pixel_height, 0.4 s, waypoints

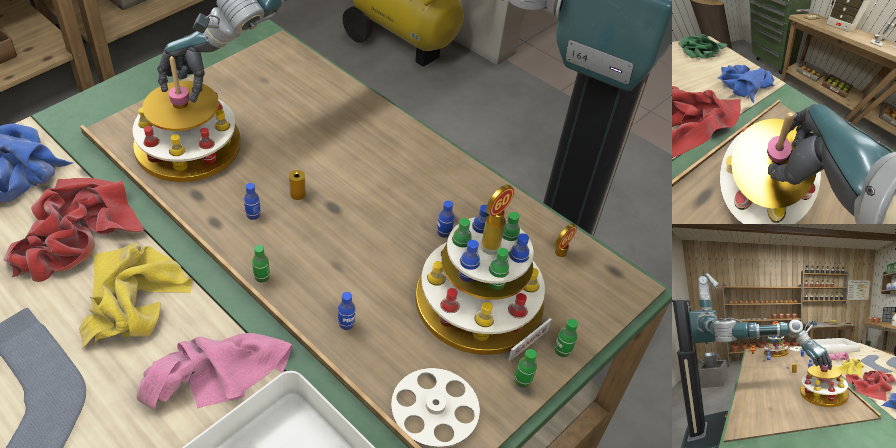R -323 1035 1318, -20 90 -38, -89 0 46, 36, tips 15 11 124, 15 82 126, 7 44 73, -10 40 63, -21 39 57. Base. Camera 1193, 0 74 67, 100 0 0

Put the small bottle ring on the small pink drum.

R174062234498487501501t500501500i500499500m500500501r500500503l500500503 B500500500
